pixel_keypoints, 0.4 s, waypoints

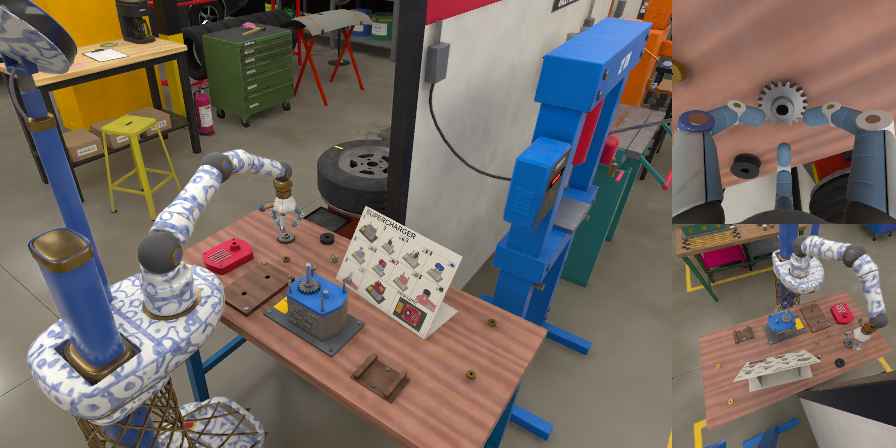R -196 17 1905, 0 83 56, 9 -56 83, 46, tips 0 -31 132, 27 16 133, -27 16 133. Base. Camera 1124, 0 -83 -55

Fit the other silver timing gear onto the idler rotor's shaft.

R448473505448520503451504508t500500500i500499500m500500500 B500500500
